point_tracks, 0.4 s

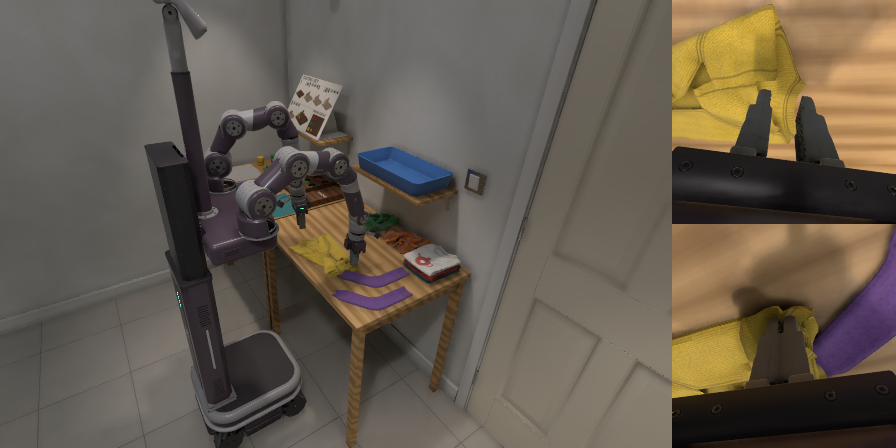R 74 161 1569, -7 87 49, 37 48 -80, 3. L -155 1 1669, 4 85 53, -35 -49 80, 26. Base. Camera 951, 2 -86 -50
0: (355.3, 237.0, 1.510)
1: (351.5, 259.7, 1.578)
2: (353.8, 262.8, 1.559)
10: (297.9, 199.6, 1.605)
11: (298.9, 220.7, 1.688)
12: (301.7, 225.8, 1.651)
base: (0.000, 0.000, 0.000)

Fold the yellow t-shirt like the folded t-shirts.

0: (355.3, 237.0, 1.510)
1: (351.7, 259.9, 1.577)
2: (353.6, 262.6, 1.561)
10: (298.8, 200.9, 1.603)
11: (300.7, 222.0, 1.685)
12: (301.3, 227.4, 1.646)
